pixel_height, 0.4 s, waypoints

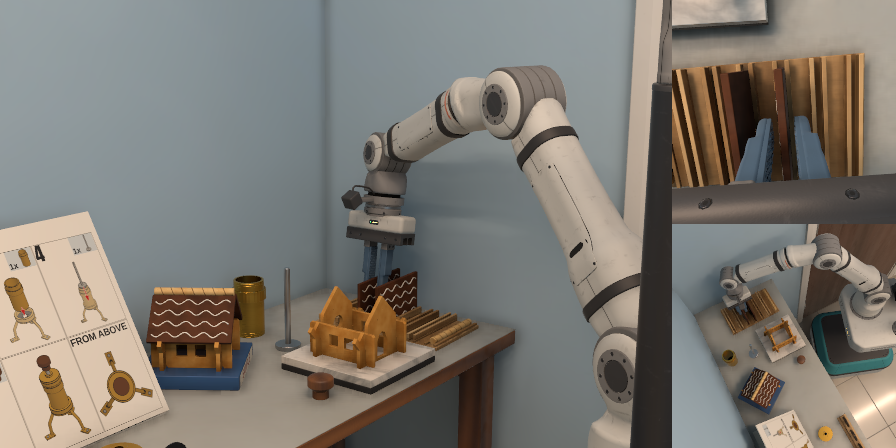R 65 495 1697, -10 98 -14, -81 0 59, 17. Camera 568, 0 22 97, 100 1 0

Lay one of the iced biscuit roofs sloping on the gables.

R375282073501501499488
